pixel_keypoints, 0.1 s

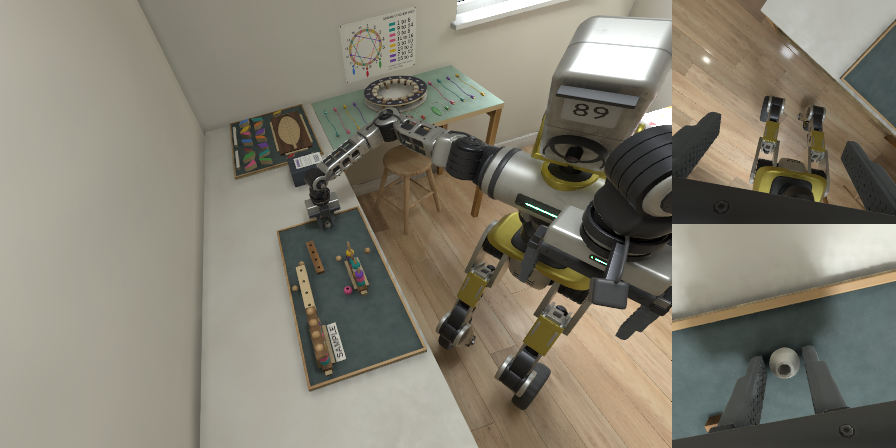R -32 1 1208, 15 68 72, 95 -29 8, 34. L 308 97 435, 15 68 72, -67 -47 58, 110. Base. Camera 891, -15 -68 -72

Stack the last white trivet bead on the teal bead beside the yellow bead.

R484463500485501500495497499 L775520500 B500500500
